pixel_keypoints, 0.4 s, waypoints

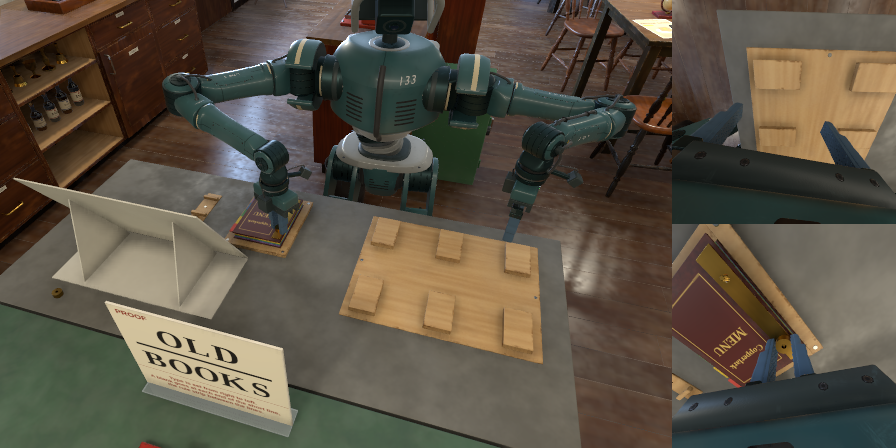R -144 6 1149, 0 74 67, 74 45 -49, 20. L 404 -9 1027, 0 73 68, -47 60 -65, 110. Base. Camera 820, 1 -74 -67

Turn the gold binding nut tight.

R439446500443495502442508498 L691429500 B500500500
